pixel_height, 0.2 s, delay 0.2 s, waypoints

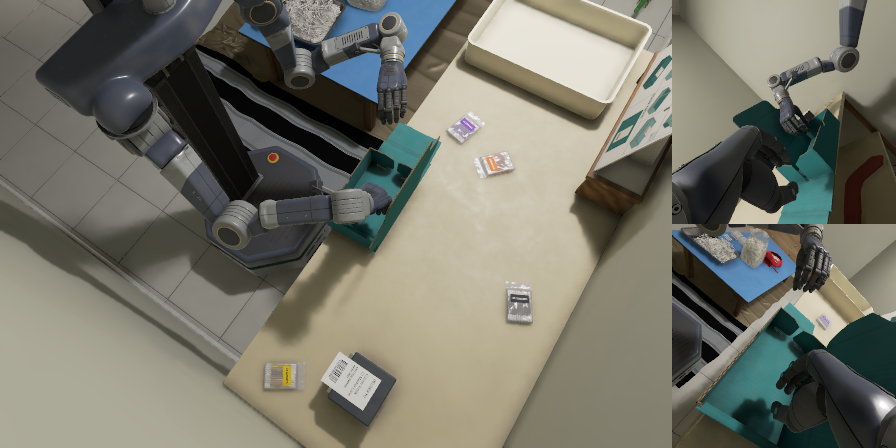R -1 1120 466, -4 99 -13, 52 13 84, 17, tips 15 31 124, 21 63 126, 4 63 125, -13 63 122, -28 65 109. L 60 1093 730, 4 76 -65, 14 64 75, 29, tips 15 -25 124, 21 -69 125, 4 -69 125, -12 -70 122, -28 -72 109. Base. Camera 1194, -7 93 36, 100 7 0

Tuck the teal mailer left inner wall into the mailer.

R366217031504499496494t501507498i499496499m500497499r500499500l500499500 L395110076497518494499t500501500i500500500m500500500r500499500l500500500 B501500500
